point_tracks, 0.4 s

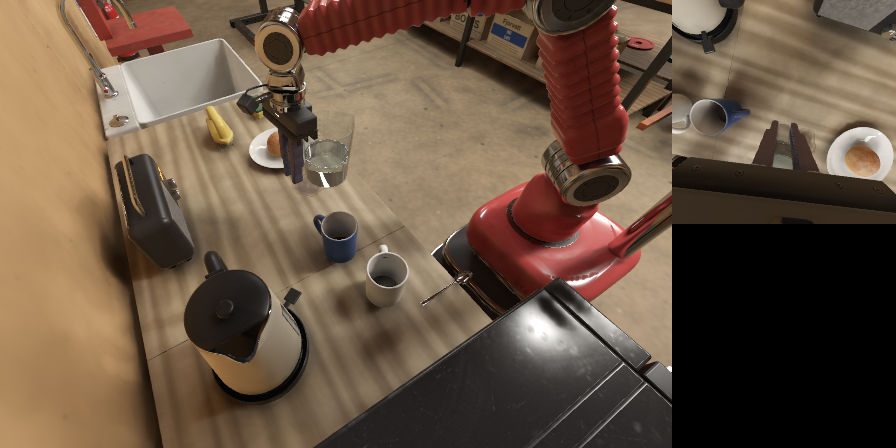R -96 -114 699, -4 66 75, -61 -62 50, 22. Camera 618, -4 -61 -79
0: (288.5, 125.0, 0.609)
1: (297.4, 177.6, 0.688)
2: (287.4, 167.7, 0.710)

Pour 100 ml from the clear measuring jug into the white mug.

0: (292.2, 125.2, 0.522)
1: (296.0, 184.7, 0.601)
2: (289.1, 179.4, 0.611)
